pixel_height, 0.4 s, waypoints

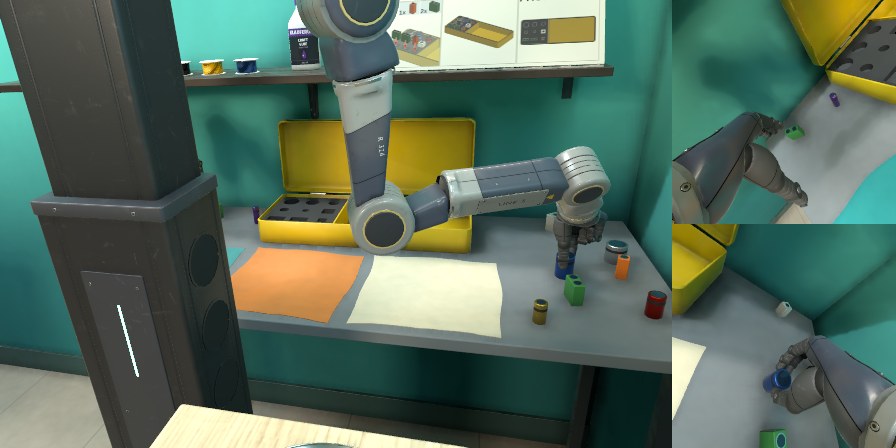R 401 437 811, 5 100 7, 52 -8 85, 25, tips 15 26 124, 24 65 125, 7 66 125, -10 40 59, -21 39 54. L -395 363 1144, 0 100 0, -51 0 -86, 96, tips 15 12 123, 21 -106 124, 4 -106 125, -13 -107 122, -28 -104 102. Base. Camera 480, -2 39 92, 100 6 0

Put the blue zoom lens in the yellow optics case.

R565249056500500500485t501511497i499494498m500494498r499502497l500501499 L184185117 B500500500
